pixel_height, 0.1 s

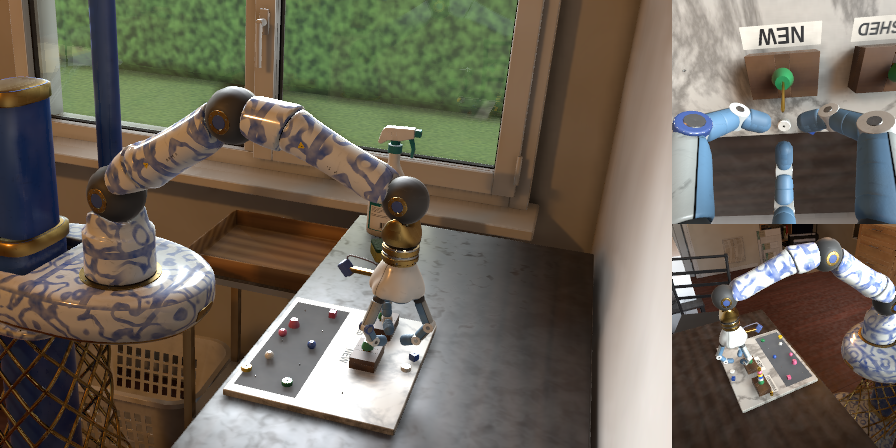R 131 670 1134, 0 100 0, 78 0 62, 28, tips 0 -22 132, 19 11 133, -19 11 133. Base. Camera 731, 2 38 93, 100 -6 0

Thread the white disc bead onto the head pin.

R401348051499481499499t500501500i500500500m500500500 B500500500
